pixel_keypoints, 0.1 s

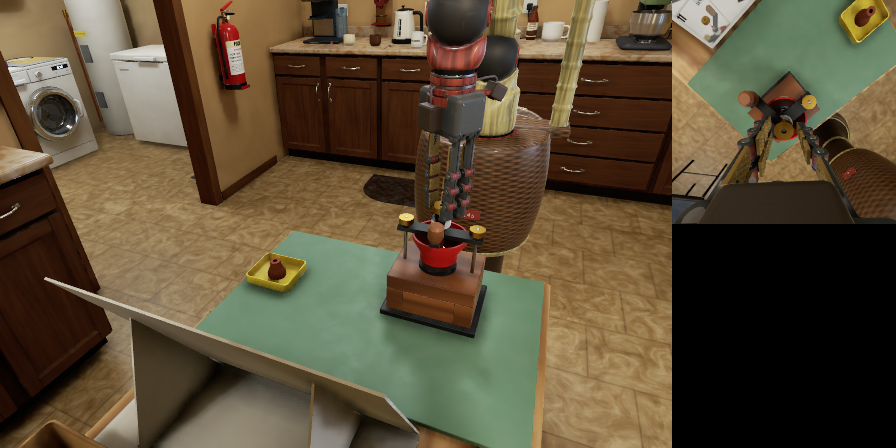R 174 -38 703, 5 86 51, -44 -44 78, 40. Camera 1399, -5 -86 -51

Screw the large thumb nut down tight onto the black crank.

R611357500623470512587457489
